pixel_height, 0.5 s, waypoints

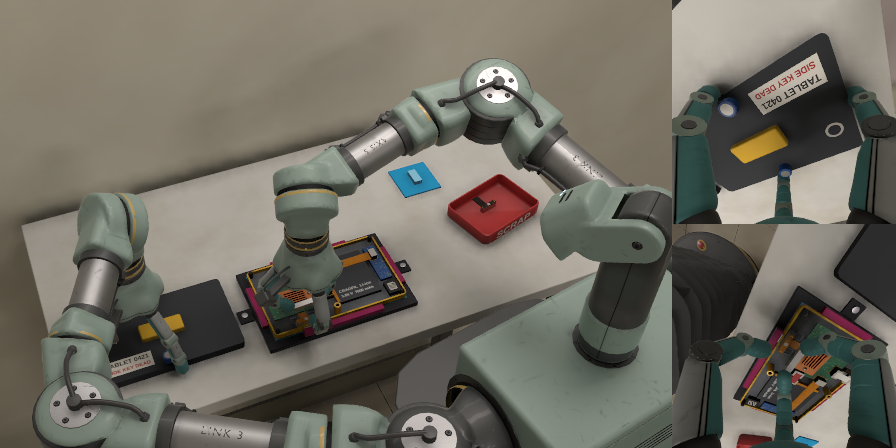R -27 1036 830, 1 100 0, -39 0 92, 37, tips 0 -23 133, 24 14 134, -24 14 134. L -273 1068 804, 0 100 0, -92 0 -39, 142, tips 0 80 146, 71 -42 146, -72 -42 145. Base. Camera 1081, 1 72 70, 100 -1 0

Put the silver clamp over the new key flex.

R306315037500500501485t500500500i496500499m504500499 L139336014500500500491t500494502i477506506m523506506 B500500500
